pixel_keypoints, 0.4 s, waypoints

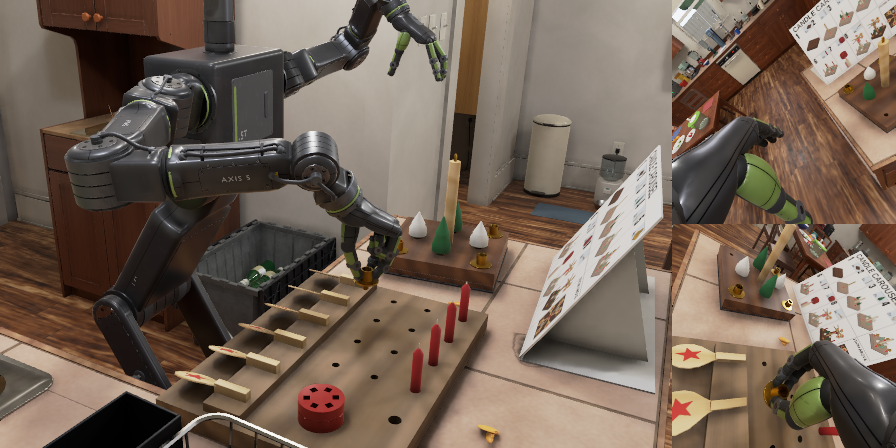R 48 72 1040, -2 93 37, 86 -17 48, 11, tips 15 32 124, 24 57 125, 6 59 125, -10 42 56, -22 42 51. L 187 -355 1564, -3 93 37, -91 -18 37, 96, tips 15 12 123, 21 -106 124, 4 -106 125, -13 -107 122, -28 -104 102. Base. Camera 563, 3 -93 -37

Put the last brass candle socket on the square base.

R549408621540507620550504614t501513496i498493497m500494497r500500500l500500500 L582196500555271500601278500
